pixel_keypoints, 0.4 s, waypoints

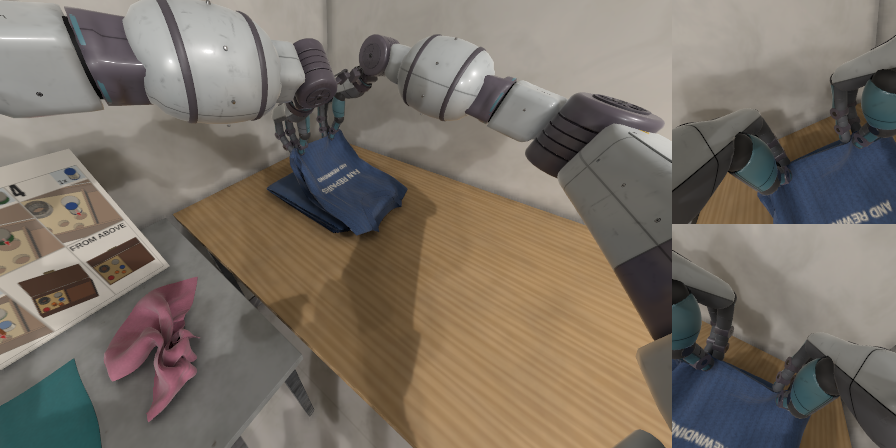R -25 -297 730, -15 74 66, -76 -51 40, 0, tips 20 46 153, 34 62 154, 5 67 154. L -110 -223 652, 6 55 83, 78 49 -39, 1, tips 20 -47 153, 25 -68 155, 6 -69 153. Base. Head -20 44. Camera 467, 0 -72 -70

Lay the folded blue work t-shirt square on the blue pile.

R483328599484384583479382584t505530488i495484492m501492496 L441352617455406596452404592t505473489i504521491m501506498 B500500500 E500500
